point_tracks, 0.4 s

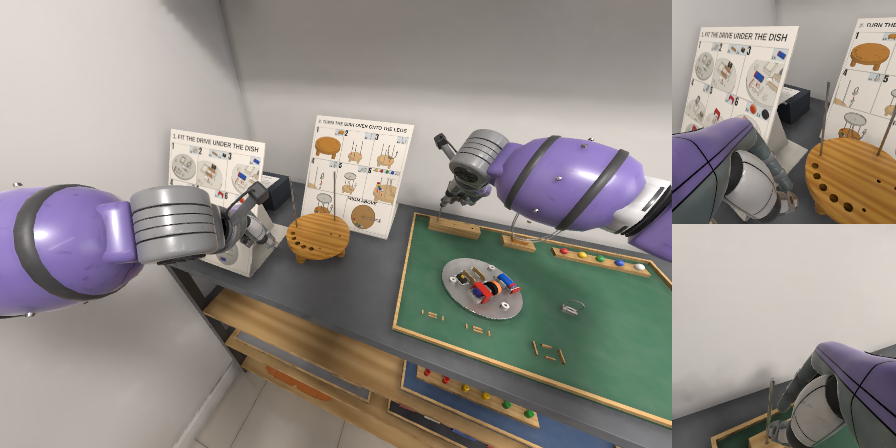R 296 -59 585, -17 47 86, 91 -25 32, 4, tips 15 33 125, 16 61 125, 6 43 74, -10 40 66. L -129 34 448, 41 50 76, 55 53 -65, 0, tips 15 -38 124, 16 -55 125, 6 -43 74, -10 -40 66. Base. Head 0 39. Camera 426, 0 -78 -63
0: (482.3, 169.4, 0.482)
1: (444.7, 201.6, 0.582)
2: (451.6, 199.5, 0.589)
3: (0.015, 0.033, 0.125)
4: (0.016, 0.061, 0.125)
5: (0.006, 0.043, 0.074)
6: (-0.010, 0.040, 0.066)
10: (222.4, 206.7, 0.357)
11: (272.1, 243.0, 0.441)
12: (268.4, 237.3, 0.454)
13: (0.015, -0.038, 0.124)
14: (0.016, -0.055, 0.125)
15: (0.006, -0.043, 0.074)
16: (-0.010, -0.040, 0.066)
base: (0.000, 0.000, 0.000)
head: (-0.001, 0.681)

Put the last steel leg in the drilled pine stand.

0: (474.0, 174.7, 0.502)
1: (439.6, 205.6, 0.601)
2: (446.3, 203.6, 0.609)
4: (0.016, 0.060, 0.125)
10: (222.4, 206.7, 0.357)
11: (272.1, 243.0, 0.441)
12: (268.4, 237.2, 0.454)
14: (0.016, -0.056, 0.125)
15: (0.006, -0.044, 0.074)
head: (0.001, 0.681)
